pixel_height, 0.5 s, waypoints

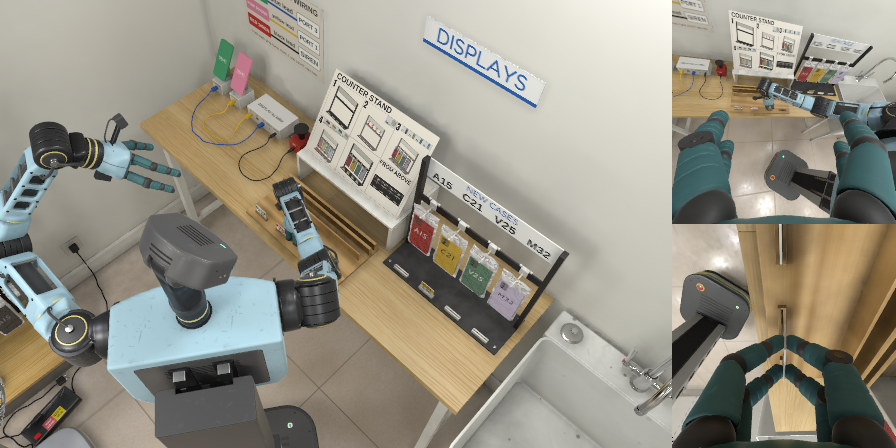R -91 1499 953, 19 97 -17, 71 -2 71, 0, tips 19 -5 131, 19 8 131, -19 6 131, -19 -7 131. L -374 921 772, 66 67 34, 62 -23 -75, 112, tips 19 66 131, 19 -66 131, -19 -66 131, -19 66 131. Base. Camera 1587, 1 83 56, 100 -1 0

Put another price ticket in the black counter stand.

R336253115513501485500t500512494i500483490m500482490r500519489 L157166666500500500500 B500500500
